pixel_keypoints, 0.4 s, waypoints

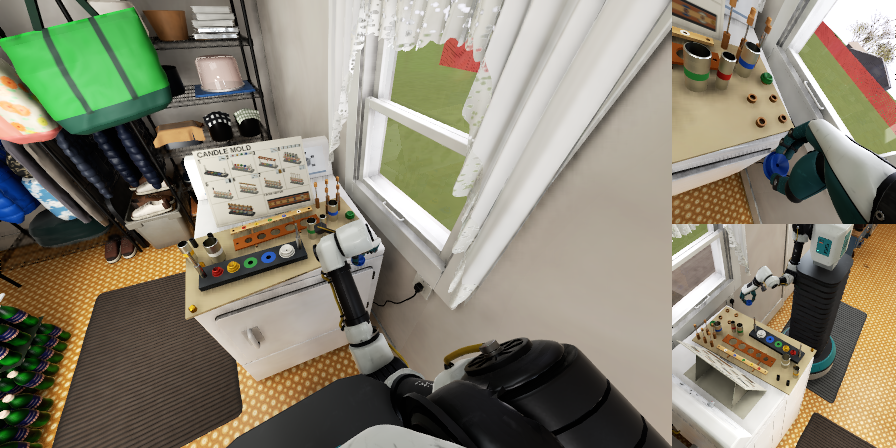R 72 103 715, 0 73 69, 41 -63 66, 27, tips 15 25 124, 24 67 125, 6 67 125, -11 43 56, -22 42 51. Base. Head -26 43. Camera 1558, 0 -73 -68

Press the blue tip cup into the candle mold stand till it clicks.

R525507501520552508523541494t502523493i498489497m500488495r500500500l501500500 B490491555
